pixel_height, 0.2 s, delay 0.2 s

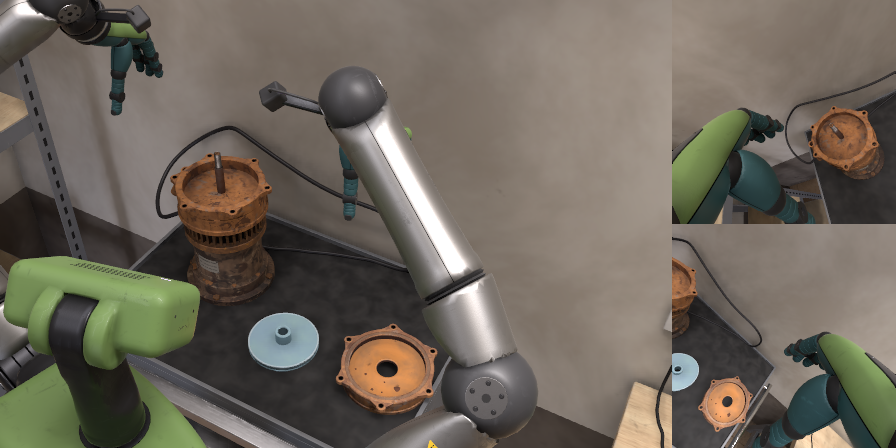R 40 629 795, 0 100 0, 32 0 95, 96, tips 15 -12 123, 21 106 124, 4 106 125, -13 107 122, -28 104 102. L -305 619 1018, 0 100 0, -32 0 -95, 96, tips 15 12 123, 21 -106 124, 4 -106 125, -13 -107 122, -28 -104 102. Camera 1124, 0 66 75, 100 -1 0

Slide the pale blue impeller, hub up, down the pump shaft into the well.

L134092498500500500489t500489501i500511501m500512500r500512500l500509504
